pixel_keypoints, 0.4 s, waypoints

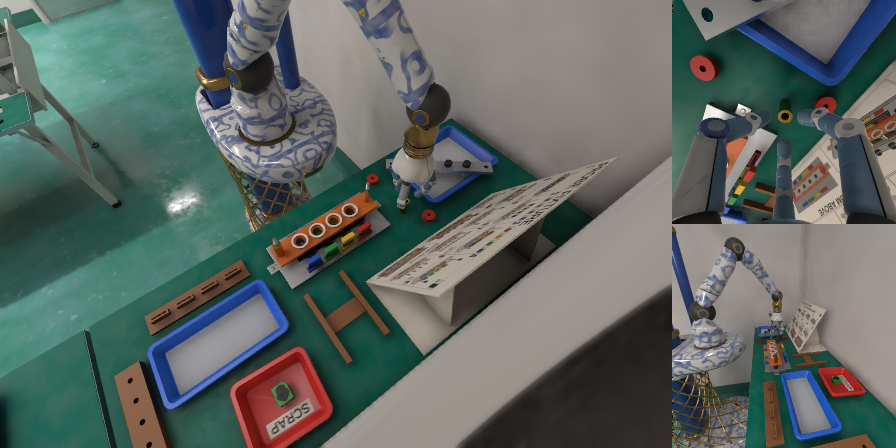R 172 -73 747, 5 52 85, 56 69 -45, 37, tips 0 -26 146, 23 13 146, -23 13 147. Base. Camera 678, -5 -53 -85

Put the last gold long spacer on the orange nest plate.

R575423558561460547574479553t500500500i500499500m500500500 B500500500
